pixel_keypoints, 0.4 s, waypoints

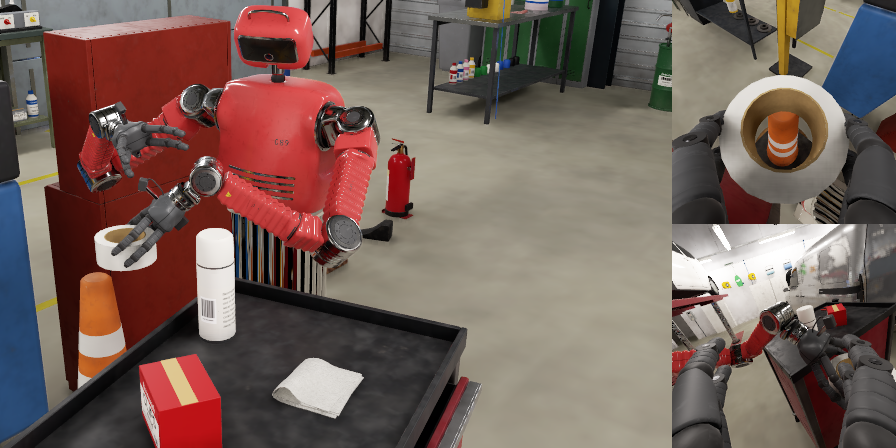R -417 -163 1816, 65 40 -65, -75 47 -47, 126, tips 18 -74 147, 18 74 147, -18 74 147, -18 -74 147. L -456 43 1740, -76 62 21, -5 -37 93, 119, tips 18 68 148, 18 -67 147, -18 -67 147, -18 68 147. Camera 816, 3 -93 -38

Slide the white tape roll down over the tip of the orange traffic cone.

R295368500347374501293414500 L299492503268525499254559507t500493502i500514503m500514503r500485503
